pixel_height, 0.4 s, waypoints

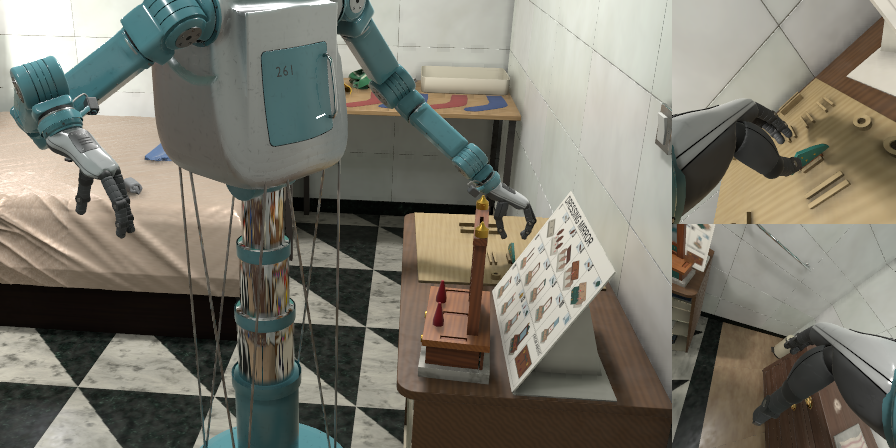R -353 437 1097, 0 100 1, 77 1 -64, 96, tips 15 -12 123, 21 106 124, 4 106 125. L 463 748 1800, 10 99 -1, -99 10 7, 34, tips 15 -23 124, 24 -71 126, 6 -71 125. Base. Camera 832, 1 38 93, 100 -1 0

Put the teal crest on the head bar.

R102216395t500500500i500500500 L512237070500500499490t501494500i500505500m500504500 B500500500
